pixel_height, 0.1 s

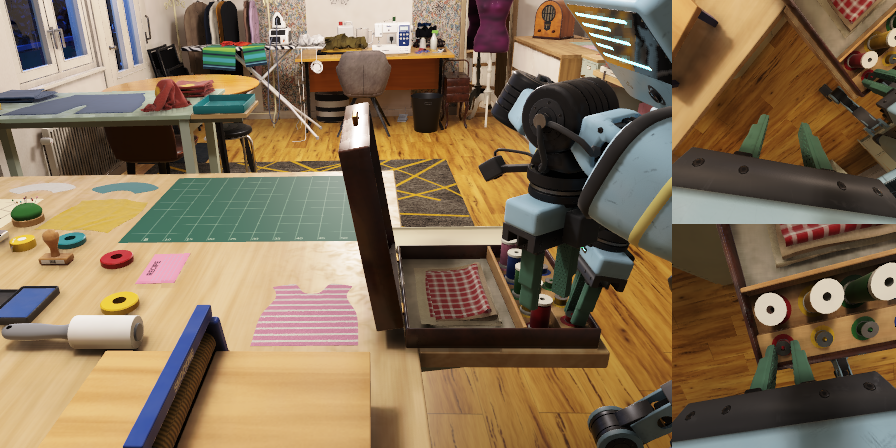R 357 483 744, -19 98 2, 5 -1 100, 20. L 234 341 571, 0 100 1, 88 0 48, 42. Base. Camera 523, -1 40 92, 100 3 0

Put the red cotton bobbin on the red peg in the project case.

R575311040500500500515 L545290182 B500500500
